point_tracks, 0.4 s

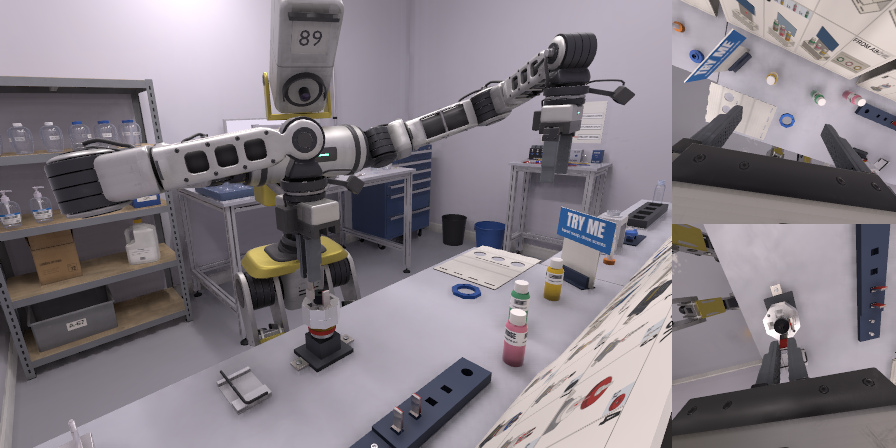R -41 77 577, 5 96 28, 60 20 -78, 11. L 419 -100 686, 4 96 28, -66 24 -71, 110. Base. Camera 394, -4 -96 -28
0: (304.1, 197.6, 0.543)
1: (304.2, 267.7, 0.589)
2: (314.7, 273.6, 0.565)
10: (562.7, 104.6, 0.652)
11: (545.8, 175.5, 0.639)
12: (561.1, 166.3, 0.732)
base: (0.000, 0.000, 0.000)

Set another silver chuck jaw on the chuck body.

0: (304.6, 204.1, 0.546)
1: (306.4, 274.4, 0.588)
2: (313.2, 278.3, 0.572)
